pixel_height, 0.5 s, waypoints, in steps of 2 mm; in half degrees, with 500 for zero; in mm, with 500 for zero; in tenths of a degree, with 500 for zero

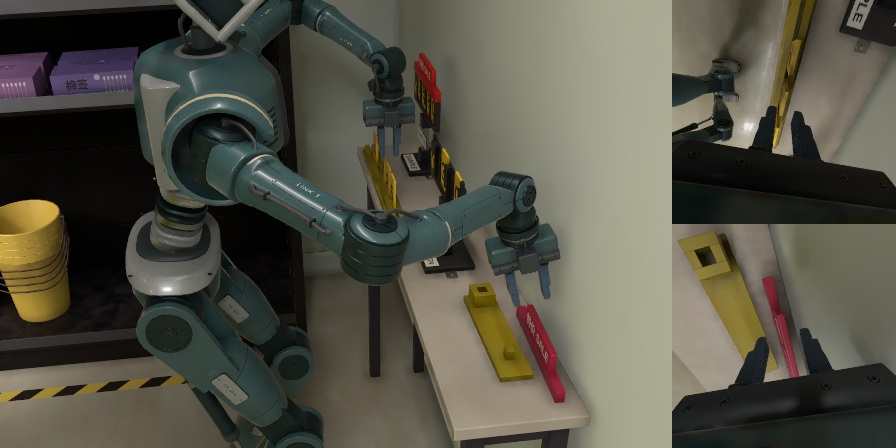R 312 796 1129, 24 97 2, 97 -24 7, 41. L 99 763 1664, 1 100 0, 99 -1 11, 21. Base. Camera 1674, -1 50 87, 100 3 0

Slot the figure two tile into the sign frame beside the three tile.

R529293439 L388164438500500502500 B500500500
